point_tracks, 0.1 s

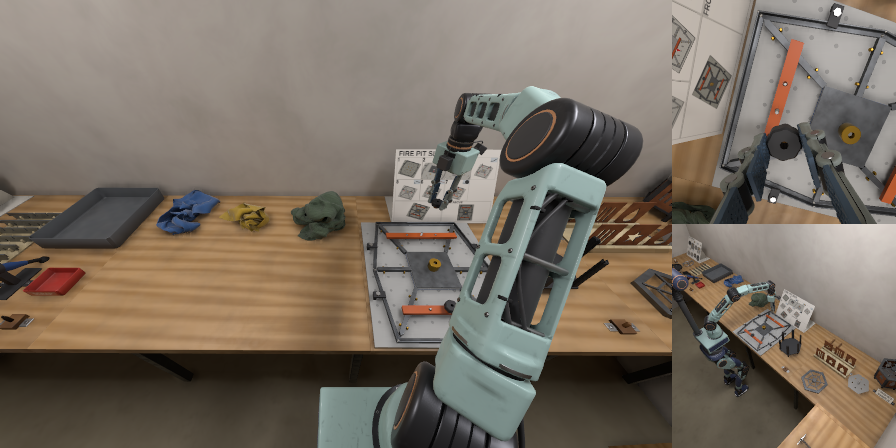R 340 -79 742, 1 73 68, 53 57 -63, 34. Base. Camera 1511, 0 -73 -69
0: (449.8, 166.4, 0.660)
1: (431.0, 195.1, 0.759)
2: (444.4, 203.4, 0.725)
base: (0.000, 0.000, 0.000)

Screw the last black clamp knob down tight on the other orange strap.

0: (442.1, 178.2, 0.697)
1: (428.4, 207.1, 0.783)
2: (434.1, 209.2, 0.774)
